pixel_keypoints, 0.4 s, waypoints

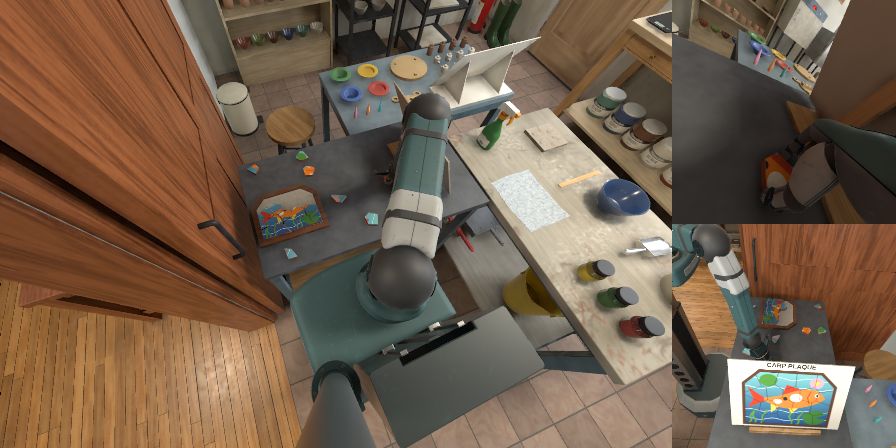R 229 -199 1148, -8 40 91, 35 -85 40, 29, tips 15 16 125, 15 76 126, 6 43 69. Base. Camera 966, 0 -43 -90

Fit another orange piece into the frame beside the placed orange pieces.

R550406503551435502550426498t500504500i500496500m500500500 B500500500
